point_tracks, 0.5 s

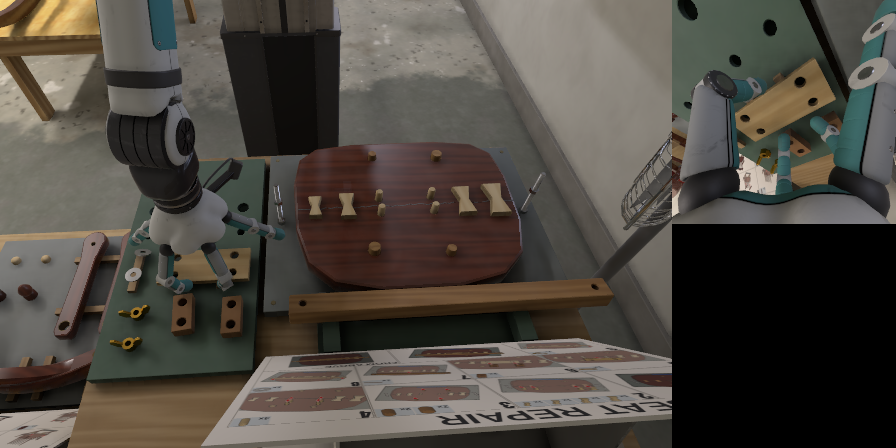R -199 57 646, -1 61 79, 6 79 -61, 74, tips 0 -45 146, 111 -36 131, 26 36 146, -26 37 146, -112 -37 129. Base. Camera 1435, 1 -61 -79
0: (184.8, 210.7, 0.551)
1: (209.9, 235.6, 0.675)
2: (202.4, 286.9, 0.618)
3: (0.000, -0.045, 0.146)
4: (0.111, -0.036, 0.131)
5: (0.026, 0.036, 0.146)
6: (-0.026, 0.037, 0.146)
7: (-0.112, -0.037, 0.129)
base: (0.000, 0.000, 0.000)

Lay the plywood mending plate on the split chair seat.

0: (187.3, 216.1, 0.561)
1: (211.6, 239.8, 0.685)
2: (204.3, 290.7, 0.627)
4: (0.113, -0.037, 0.128)
